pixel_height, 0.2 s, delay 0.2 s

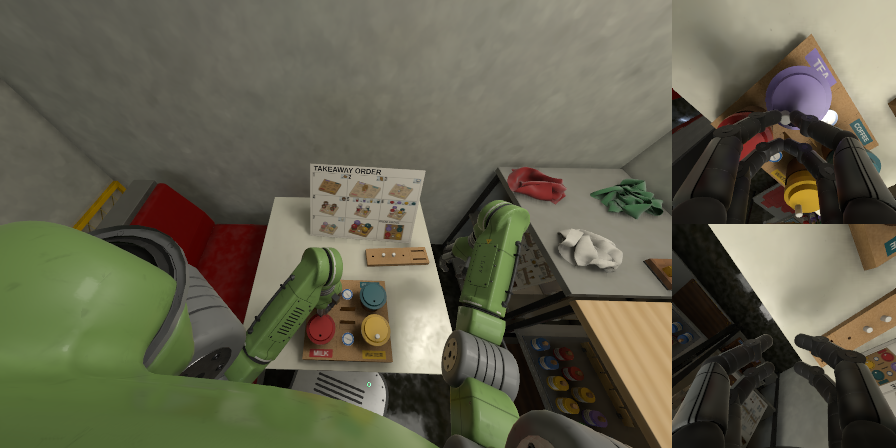R 375 658 297, 0 100 0, -84 0 55, 23, tips 18 -20 147, 18 20 146, -18 19 147, -18 -20 147. L -31 682 196, 0 100 0, 67 0 74, 7, tips 19 12 146, 18 -10 146, -18 -5 145, -18 6 145. Base. Camera 813, 0 82 58, 100 0 0

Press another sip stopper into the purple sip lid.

R454266155500500500501t500500500i500500500m500500500r500500500 L325301128500500500493t500486494i500520490m500517491r500483491 B500500500
